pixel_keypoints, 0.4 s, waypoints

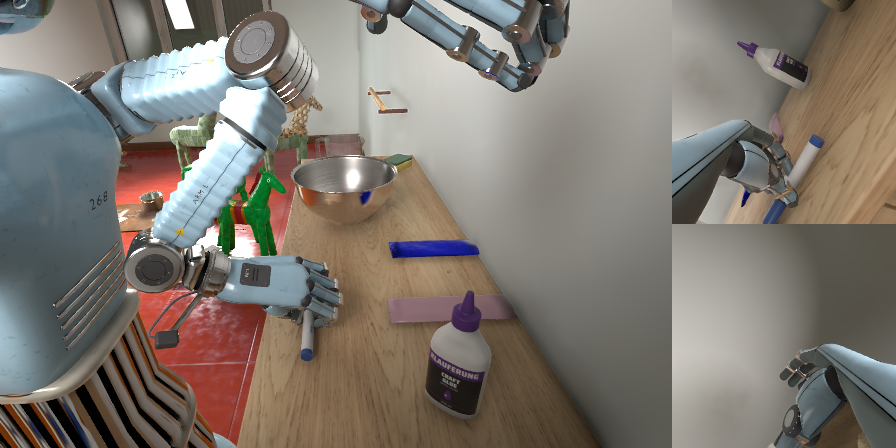R 90 -155 284, 38 21 90, 83 36 -43, 108, tips 16 23 126, 25 155 127, 7 155 127, -11 156 122, -28 156 103. L -47 151 579, 13 60 79, -99 10 8, 15, tips 16 -74 127, 25 -107 127, 6 -104 127, -11 -105 123, -28 -107 106. Camera 426, -4 -88 -48

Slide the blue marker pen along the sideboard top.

R589073498 L454589505460641503478639505t501495497i499503499m500499500r500501500l500501500
